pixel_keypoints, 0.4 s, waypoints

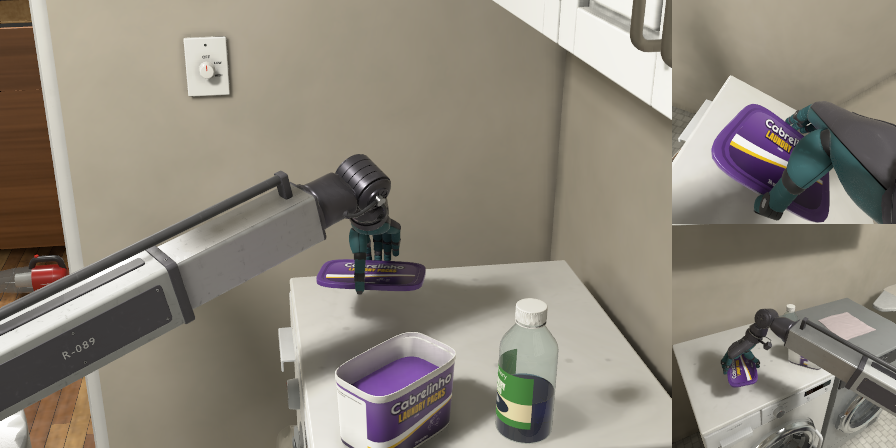R 52 82 1599, 2 93 37, 20 -36 91, 93, tips 15 -17 118, 22 106 118, 4 107 121, -12 110 116, -28 99 100. Camera 806, -2 -92 -39

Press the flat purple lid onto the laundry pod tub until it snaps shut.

R533452470517571474548535469t499504501i500494502m500500501r500500500l500500500
